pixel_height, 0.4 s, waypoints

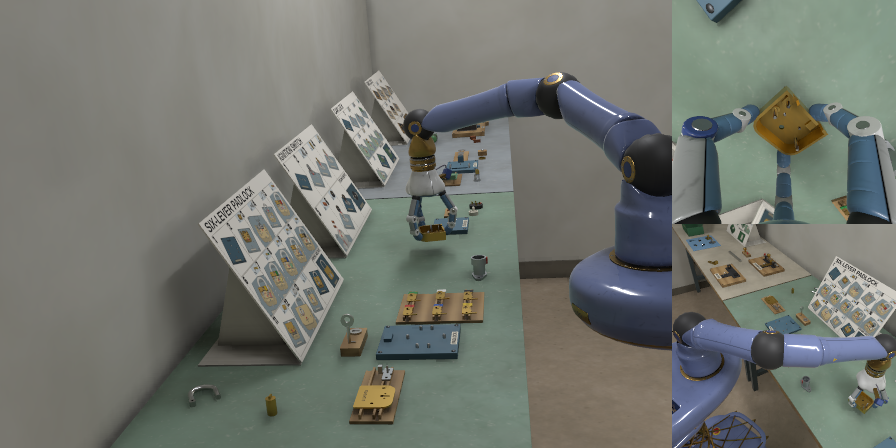R 164 562 1894, 2 100 0, 30 0 -95, 64, tips 0 -40 146, 35 20 146, -35 19 146. Base. Camera 617, -3 27 96, 99 10 0

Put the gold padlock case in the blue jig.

R427228085501572500485t500512497i483491496m516492496 B500500500
